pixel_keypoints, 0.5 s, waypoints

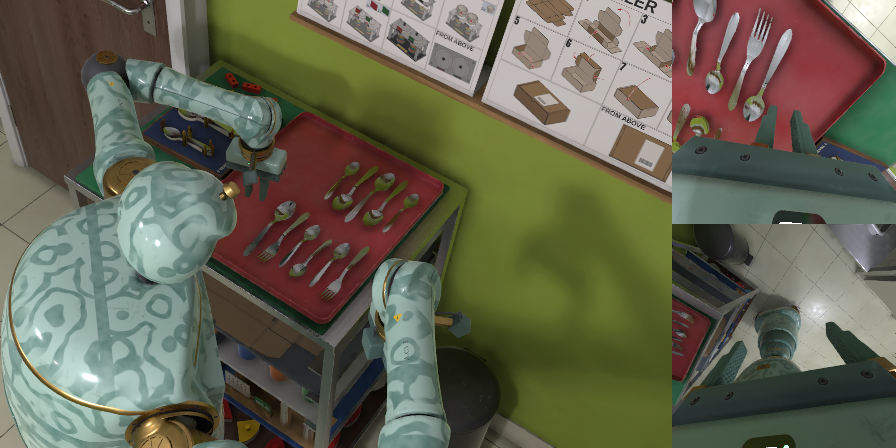R 77 222 1240, -7 66 75, 26 74 -62, 110. L -164 -66 1721, -8 64 77, -95 -28 13, 20. Base. Camera 2225, 7 -65 -75

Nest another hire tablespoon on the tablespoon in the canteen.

R561654500 L428441503420493505436506501
